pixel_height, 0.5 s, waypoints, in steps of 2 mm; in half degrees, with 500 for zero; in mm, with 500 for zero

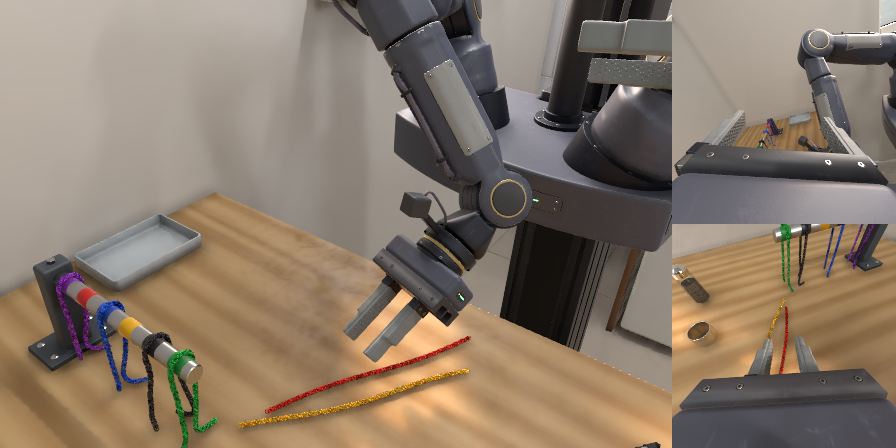R 33 458 493, -69 58 -43, -53 0 85, 32. L 213 127 464, -88 7 47, 45 44 78, 110. Camera 1313, 0 52 85, 100 0 0

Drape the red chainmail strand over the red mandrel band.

R344373407501500500500 L600055593500500500500
